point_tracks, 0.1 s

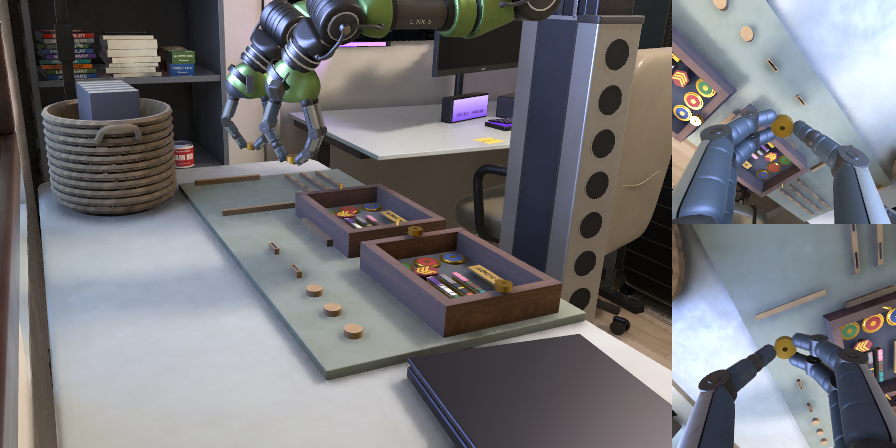R -170 -166 1318, -2 94 33, 99 -4 16, 15, tips 0 -17 145, 12 17 146, -12 12 146. L -71 -117 1090, -2 94 33, -93 -14 34, 16, tips 0 17 145, 12 -16 146, -12 -15 147. Base. Camera 1196, 2 -94 -33
0: (248.2, 78.9, 1.279)
1: (241.1, 140.0, 1.316)
2: (258.6, 139.7, 1.321)
3: (0.000, -0.017, 0.145)
4: (0.012, 0.017, 0.146)
5: (-0.012, 0.012, 0.146)
10: (291.6, 78.6, 1.051)
11: (281.9, 151.3, 1.097)
12: (301.9, 153.5, 1.084)
13: (0.000, 0.017, 0.145)
14: (0.012, -0.016, 0.146)
15: (-0.012, -0.015, 0.147)
base: (0.000, 0.000, 0.000)

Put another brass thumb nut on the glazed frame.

0: (253.4, 79.9, 1.281)
1: (249.8, 140.9, 1.319)
2: (260.1, 140.7, 1.322)
3: (0.000, -0.010, 0.142)
4: (0.012, 0.010, 0.144)
5: (-0.012, 0.006, 0.144)
10: (298.2, 80.4, 1.054)
11: (292.4, 153.2, 1.098)
12: (304.2, 154.4, 1.091)
13: (0.000, 0.010, 0.143)
14: (0.012, -0.011, 0.145)
15: (-0.012, -0.008, 0.144)
